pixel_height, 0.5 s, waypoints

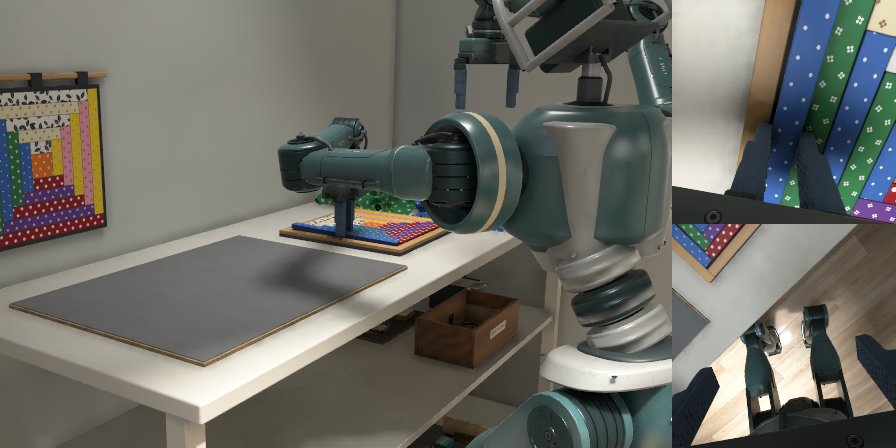R 294 108 1540, 0 100 0, 89 0 45, 110. L 22 389 1641, -1 100 -1, 54 1 84, 21. Base. Camera 419, 0 22 97, 100 -1 0

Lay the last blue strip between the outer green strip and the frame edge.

R485101312 L344228031501500500515 B500500500
